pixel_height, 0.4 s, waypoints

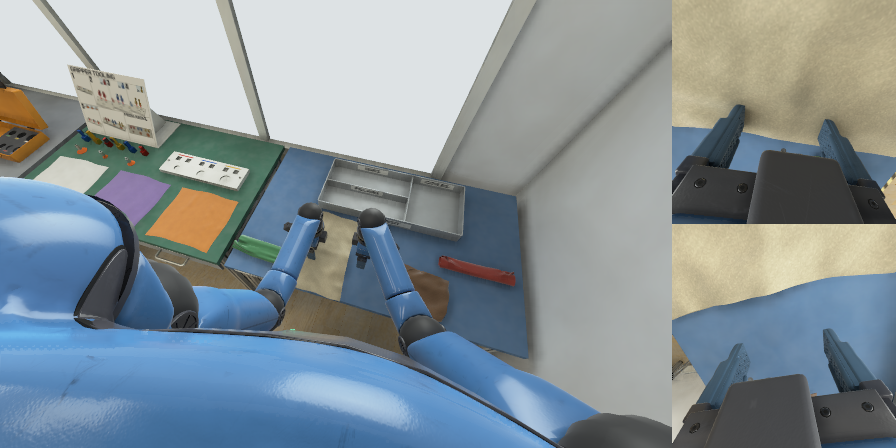R 99 830 371, 0 100 0, 29 0 96, 85. L -78 883 427, 0 100 0, -29 0 -96, 85. Base. Camera 898, 0 86 51, 100 0 0

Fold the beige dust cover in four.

R363253068 L313245013500500500500 B500500500
